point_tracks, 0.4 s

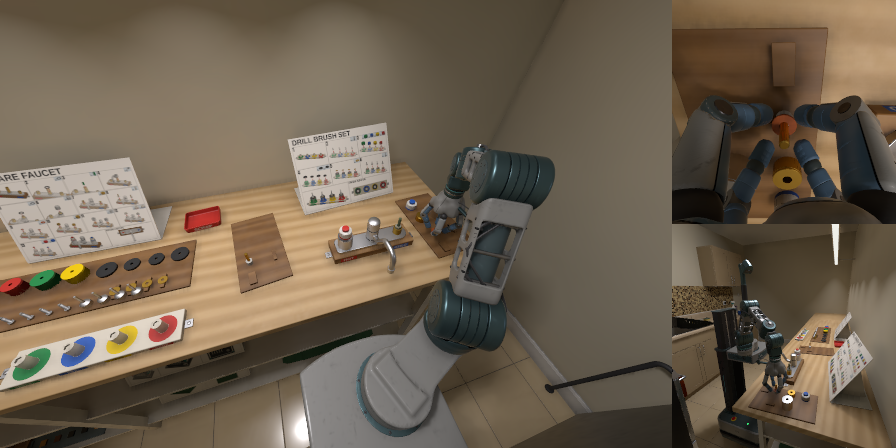R 375 11 856, 0 68 73, -89 -33 31, 39, tips 0 -29 158, 28 0 157, 0 29 158, -29 0 158. Base. Head -16 47. Camera 684, 0 -68 -73
0: (447.5, 201.6, 0.768)
1: (444.2, 228.5, 0.847)
2: (428.0, 223.3, 0.865)
3: (0.000, -0.029, 0.158)
4: (0.028, 0.000, 0.157)
5: (0.000, 0.029, 0.158)
6: (-0.029, 0.000, 0.158)
base: (0.000, 0.000, 0.000)
head: (-0.279, 0.822)

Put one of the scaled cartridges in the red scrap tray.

0: (451.0, 187.5, 0.723)
1: (447.2, 217.4, 0.801)
2: (430.0, 211.9, 0.820)
3: (0.000, -0.030, 0.158)
5: (0.000, 0.030, 0.158)
head: (-0.277, 0.820)
